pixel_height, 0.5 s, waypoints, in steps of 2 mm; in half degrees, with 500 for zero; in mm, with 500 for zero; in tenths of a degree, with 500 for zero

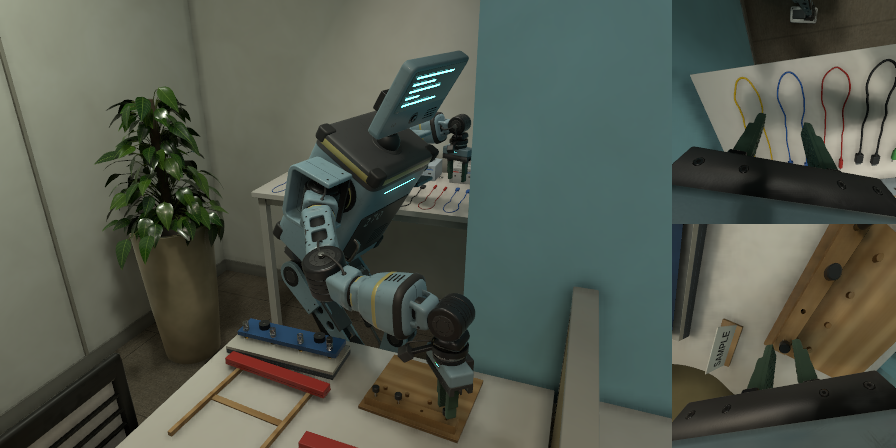R 187 735 802, 0 100 0, -23 0 97, 25. L 445 616 1916, 0 100 1, -69 -1 72, 50. Base. Camera 1547, -2 38 92, 100 5 0

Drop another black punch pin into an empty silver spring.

R446408403500500499482 L456176465 B500500500
